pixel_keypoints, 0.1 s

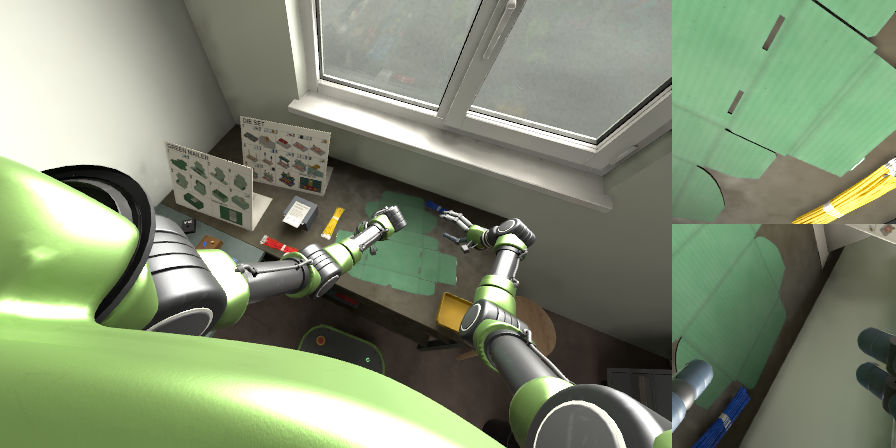R 415 8 937, -61 -34 72, -33 -72 -61, 88, tips 0 -53 145, 12 52 147, -12 52 147. L 109 69 1016, -2 31 95, -98 17 -8, 126, tips 0 103 127, 12 -102 129, -12 -103 129. Base. Head 20 61. Camera 1756, 0 -48 -88

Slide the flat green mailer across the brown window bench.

R640518503609517506607484499t500500501i500500500m500500500 L529510502508527502542518502t500500500i500500500m500500500 B499500500
